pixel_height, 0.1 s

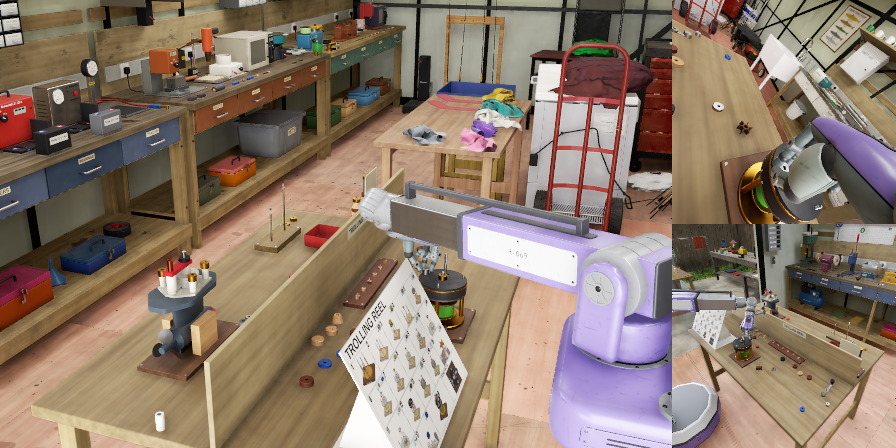R 221 766 1680, 15 99 -1, 93 -13 33, 3, tips 19 39 121, 23 51 120, 7 64 124, -8 28 66, -17 31 57. Base. Camera 907, 0 36 93, 100 0 0

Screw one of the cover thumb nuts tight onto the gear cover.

R424266141504538498501t498500500i501508502m499493497r500501500l500500504
